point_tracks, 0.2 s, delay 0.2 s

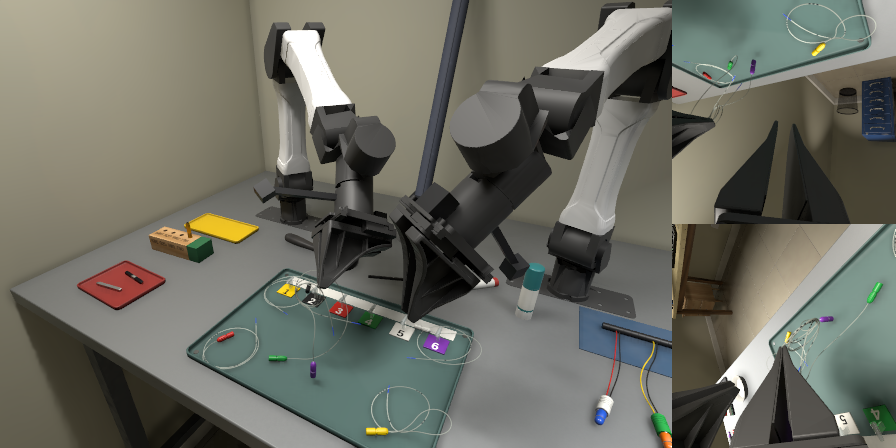R -17 71 491, -3 91 -42, -46 35 81, 1. L 88 95 428, -68 72 15, 27 43 -86, 13. Camera 422, -1 -89 -46
0: (325.9, 196.2, 0.541)
1: (325.5, 276.5, 0.483)
2: (318.5, 280.3, 0.499)
10: (492.9, 231.5, 0.410)
11: (420.2, 317.5, 0.414)
12: (407.0, 299.2, 0.442)

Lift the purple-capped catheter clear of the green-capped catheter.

0: (337.0, 194.3, 0.545)
1: (327.3, 267.5, 0.473)
2: (319.3, 272.3, 0.488)
10: (492.9, 231.4, 0.410)
11: (420.1, 317.5, 0.414)
12: (407.0, 299.2, 0.442)
